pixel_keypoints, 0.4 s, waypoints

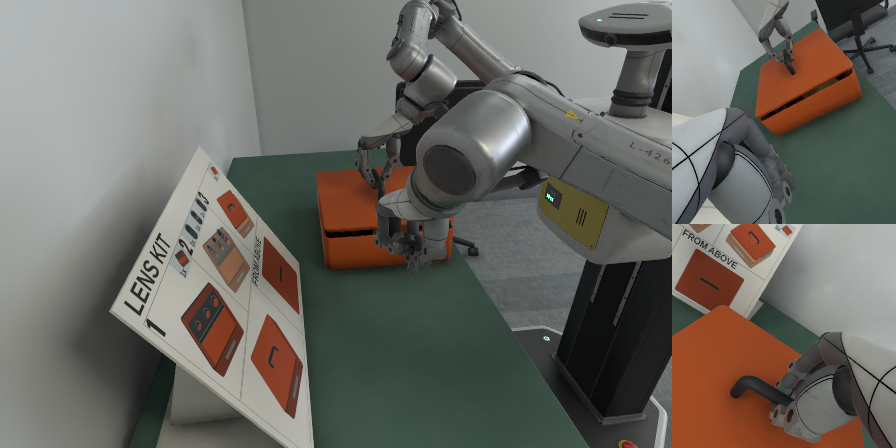R 92 -92 890, 1 90 43, -100 4 -5, 0, tips 18 45 133, 25 58 134, 6 55 135, -12 63 130. L 103 59 558, 3 87 49, 35 45 -82, 0, tips 23 -48 87, 19 -51 134, 6 -47 81, -11 -44 72. Base. Camera 1300, -3 -87 -49

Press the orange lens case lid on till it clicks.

R543361507545441505536442505t496510496i499494498m500497499r500500500 L580443500t500500500i500500500m500500500r500501500 B500500500
